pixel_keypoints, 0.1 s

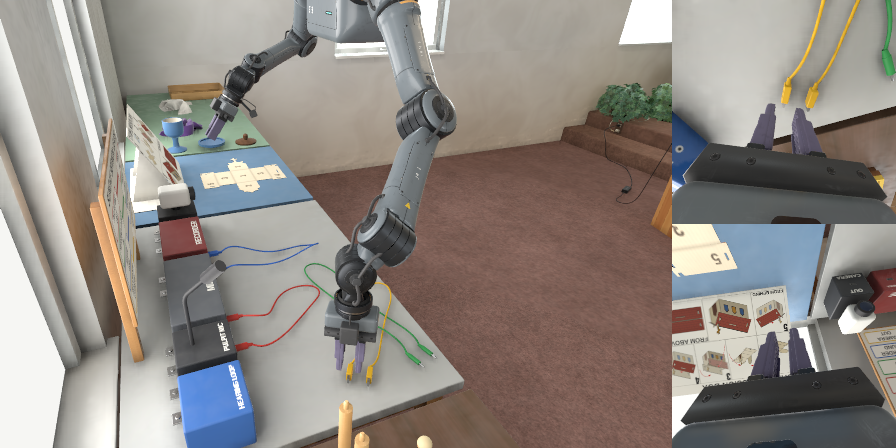R -419 -301 1466, -52 84 16, 46 44 -77, 18. L 26 267 842, -4 91 41, 98 10 -14, 26. Base. Camera 699, 2 -87 -49

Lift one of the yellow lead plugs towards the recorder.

R393319500 L516628502524708502501702502 B500500500
